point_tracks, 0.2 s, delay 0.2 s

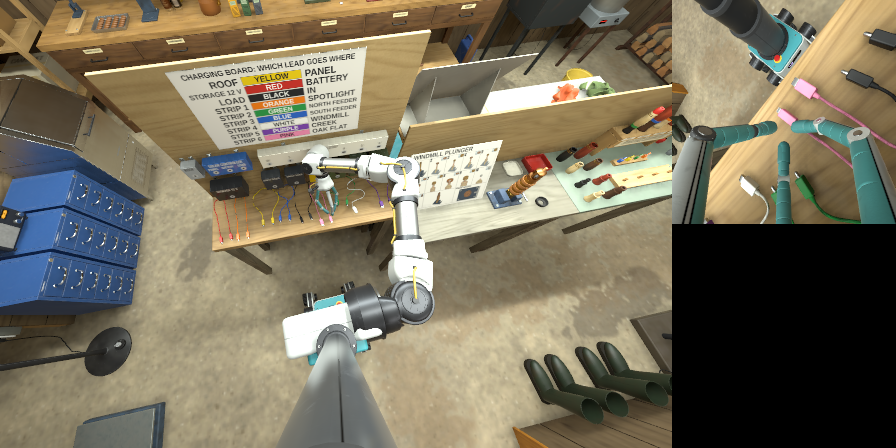R -24 -60 1102, 17 74 65, -31 -58 75, 20, tips 0 -16 199, 14 8 199, -15 8 199. Base. Camera 1044, 0 -37 -93
0: (325.2, 190.4, 1.024)
1: (331.4, 213.0, 1.087)
2: (329.0, 208.6, 1.117)
3: (0.000, -0.016, 0.199)
4: (0.014, 0.008, 0.199)
5: (-0.015, 0.008, 0.199)
base: (0.000, 0.000, 0.000)

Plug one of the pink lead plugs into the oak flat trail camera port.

0: (324.3, 195.5, 1.046)
1: (330.4, 218.1, 1.103)
2: (328.2, 214.0, 1.134)
